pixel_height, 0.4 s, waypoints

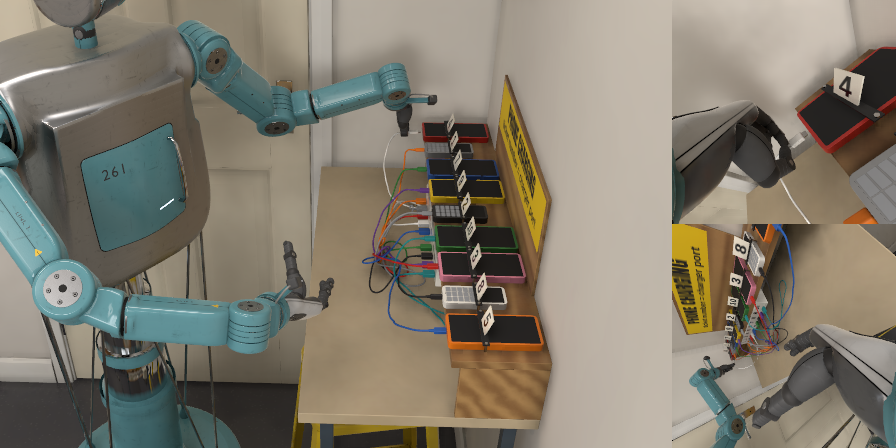R -45 871 1152, 7 -21 98, 58 80 13, 96, tips 15 -12 123, 21 106 124, 4 106 125. L 177 938 1789, 11 99 4, -6 4 -100, 0, tips 16 -38 107, 19 -52 109, 6 -45 63. Base. Camera 1072, 0 56 83, 100 0 0

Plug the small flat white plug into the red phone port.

R307266201t500500500 L407132135506500500501t502491495i502509494m500500500 B500500500
